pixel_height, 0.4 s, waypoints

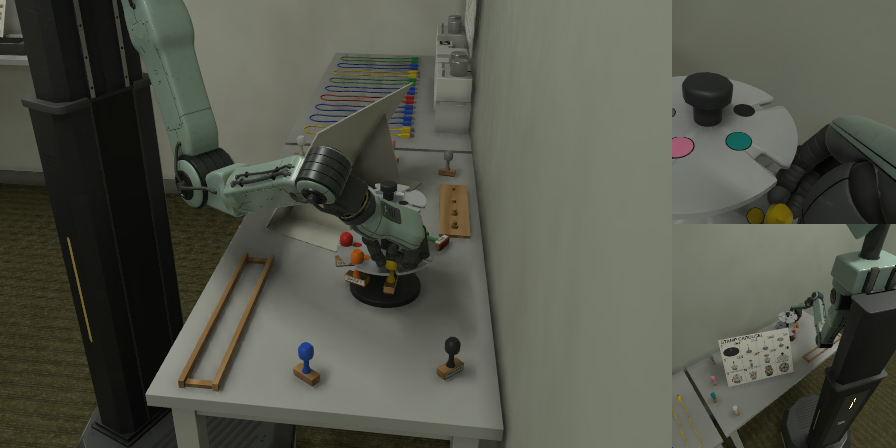R 98 613 1007, -2 94 35, 100 1 4, 17, tips 19 39 148, 30 75 149, 8 74 149, -13 52 67. Base. Camera 728, 0 47 88, 100 0 0

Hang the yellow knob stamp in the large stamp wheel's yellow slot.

R368255115500557501486t501508498i499496499m500495498r500500501 B500500500
